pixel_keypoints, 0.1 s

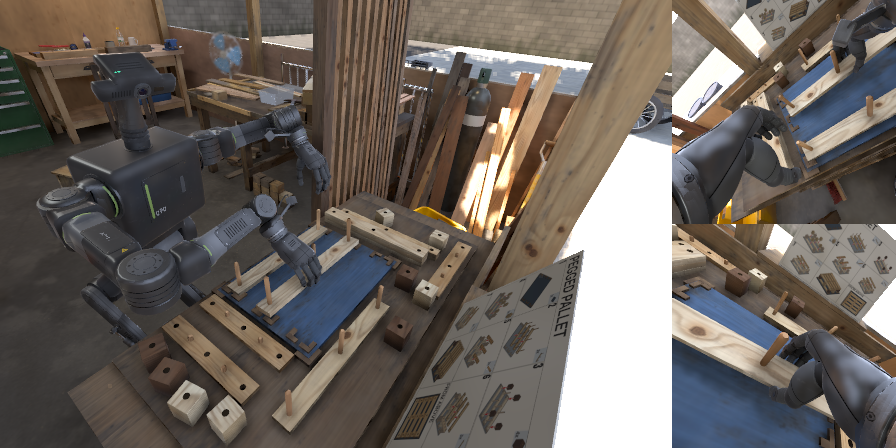R -82 139 902, 12 78 61, 82 28 -51, 45, tips 15 16 124, 21 76 126, 4 76 125, -13 76 121, -27 72 109. L -86 -126 1066, -5 82 57, -80 -38 47, 63, tips 15 -8 124, 21 -85 126, 3 -86 125, -12 -86 121, -27 -88 109. Base. Camera 726, 5 -81 -58

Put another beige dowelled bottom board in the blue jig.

R461522532462565526476573535t501523495i500489498m500493498r500498500l500501500 L473391500463435502484449498t500499500i500500500m500500500r500500500l500500500 B500500500
